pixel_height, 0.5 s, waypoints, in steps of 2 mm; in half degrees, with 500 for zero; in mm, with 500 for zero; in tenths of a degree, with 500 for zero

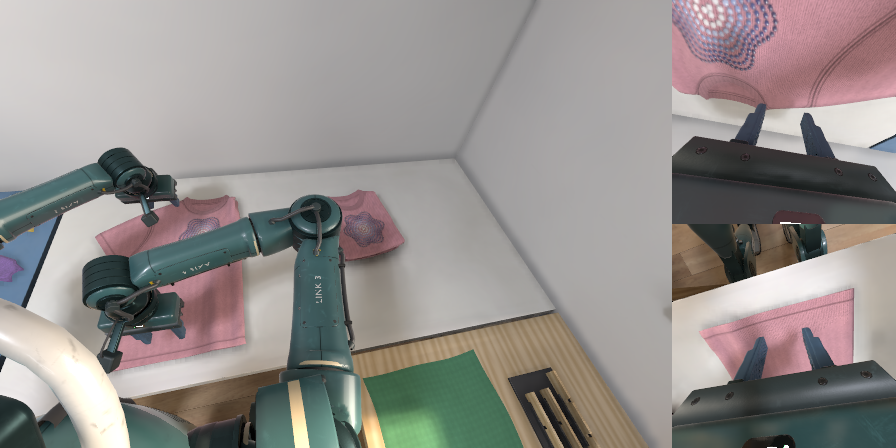R -269 624 197, 2 100 -1, -98 2 -19, 50. L -381 624 526, -8 92 39, -98 0 -20, 50. Base. Camera 1444, 8 78 62, 100 -10 0

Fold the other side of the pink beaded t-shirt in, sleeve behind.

R150342398500500500500 L170206397502500500500
